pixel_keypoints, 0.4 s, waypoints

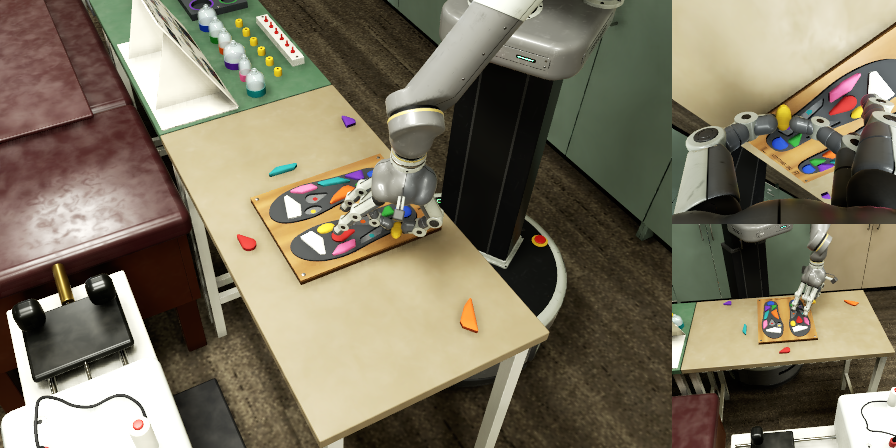R 114 8 1277, -4 65 76, -97 -20 12, 14, tips 0 -20 158, 30 106 171, 0 17 160, -30 105 171. Base. Camera 986, -1 -69 -72

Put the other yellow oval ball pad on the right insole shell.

R505409533510475531502468535t500503498i500500500m500496499r500500500 B500500500
